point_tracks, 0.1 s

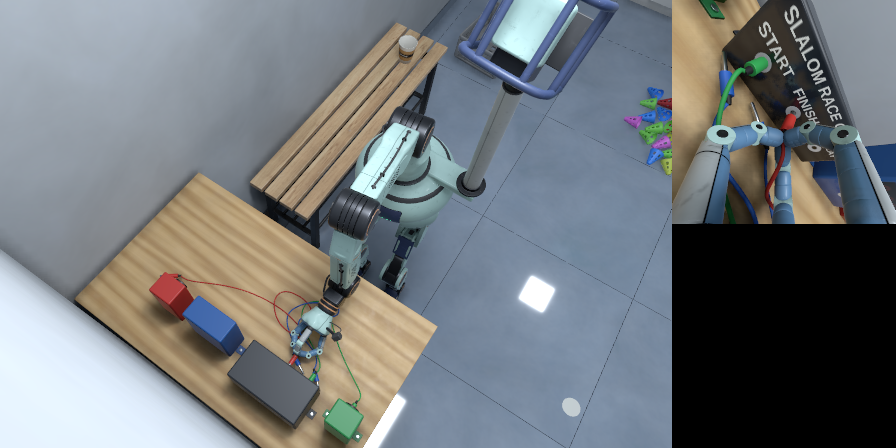R -114 378 1500, -55 83 -4, -80 -54 -26, 1, tips 0 -10 132, 7 4 131, -8 3 132. Base. Camera 1551, 2 -46 -89
0: (318.5, 318.4, 1.505)
1: (298.7, 354.9, 1.503)
2: (292.7, 351.4, 1.497)
3: (0.000, -0.010, 0.132)
4: (0.007, 0.004, 0.131)
5: (-0.008, 0.003, 0.132)
base: (0.000, 0.000, 0.000)

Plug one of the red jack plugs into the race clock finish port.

0: (315.3, 322.4, 1.500)
1: (295.2, 358.9, 1.497)
2: (289.6, 355.7, 1.492)
3: (0.000, -0.003, 0.128)
4: (-0.001, -0.001, 0.126)
5: (0.000, 0.000, 0.126)
